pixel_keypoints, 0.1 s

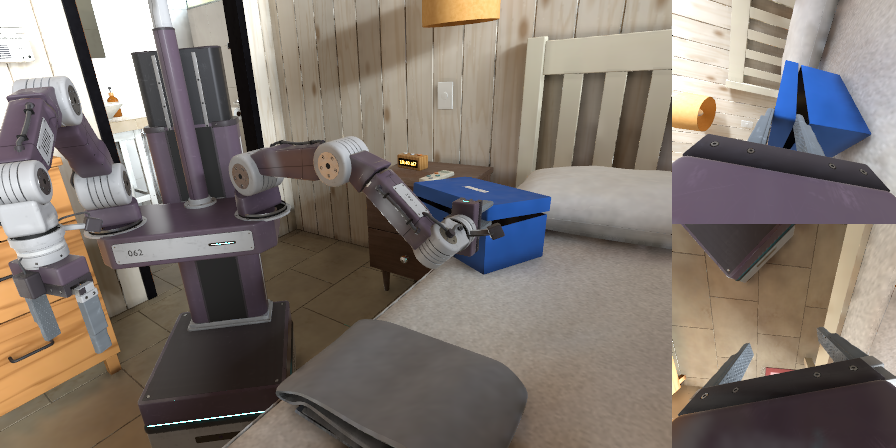R -431 187 678, 8 93 36, 93 6 -36, 110. L 345 -23 945, 62 -24 75, 2 96 29, 35. Camera 1025, -8 -93 -37

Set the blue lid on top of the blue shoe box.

R217571500214657500269676500 L626504497644496496645472500
